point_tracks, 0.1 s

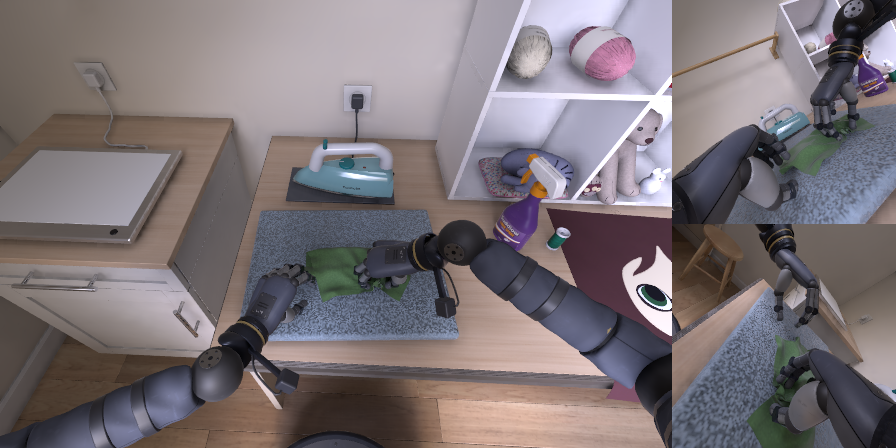R 90 125 675, -2 50 87, -99 -14 5, 29, tips 15 25 124, 24 69 125, 6 69 125, -10 40 66, -21 39 60. L -61 138 638, 38 10 92, -23 97 -1, 29, tips 15 -25 124, 21 -69 125, 4 -69 125, -13 -70 121, -28 -72 109. Base. Head 0 50. Camera 1377, 0 -64 -77
0: (386.7, 259.4, 0.571)
1: (389.0, 283.6, 0.674)
2: (366.0, 280.1, 0.677)
3: (0.015, 0.025, 0.124)
4: (0.024, 0.069, 0.125)
5: (0.006, 0.069, 0.125)
6: (-0.010, 0.040, 0.066)
7: (-0.021, 0.039, 0.060)
10: (270.6, 298.8, 0.528)
11: (301.4, 303.8, 0.638)
12: (307.1, 279.7, 0.639)
13: (0.015, -0.025, 0.124)
14: (0.021, -0.069, 0.125)
15: (0.004, -0.069, 0.125)
16: (-0.013, -0.070, 0.121)
17: (-0.028, -0.072, 0.109)
base: (0.000, 0.000, 0.000)
head: (0.000, 0.874)

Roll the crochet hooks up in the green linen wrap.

0: (387.7, 259.4, 0.571)
1: (382.8, 282.7, 0.675)
2: (372.0, 281.0, 0.676)
3: (0.017, 0.046, 0.118)
4: (0.023, 0.059, 0.123)
5: (0.006, 0.060, 0.122)
6: (-0.010, 0.040, 0.063)
7: (-0.021, 0.039, 0.057)
10: (270.5, 298.7, 0.528)
11: (301.4, 303.7, 0.638)
12: (307.1, 279.6, 0.639)
14: (0.021, -0.070, 0.125)
head: (0.000, 0.872)
